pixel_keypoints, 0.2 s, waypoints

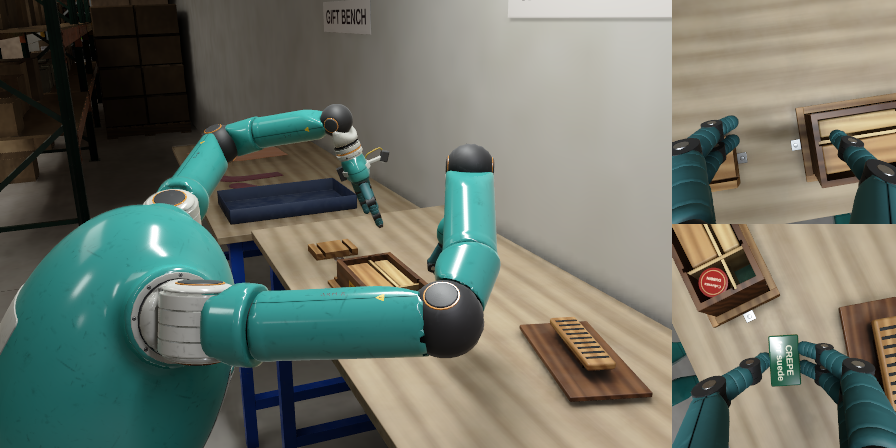R 217 102 1151, 6 81 59, 100 0 -9, 27, tips 0 -22 145, 12 22 146, -12 22 146. L 88 -25 1542, 37 87 33, 12 31 -94, 100, tips 0 60 146, 12 -58 147, -12 -58 147. Base. Camera 594, -4 -95 -31

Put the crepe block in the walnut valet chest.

R619501521606582518624581521t500515494i500488496m500488496 L518413500541495498532471502t500500500i500500500m500500500 B500500500
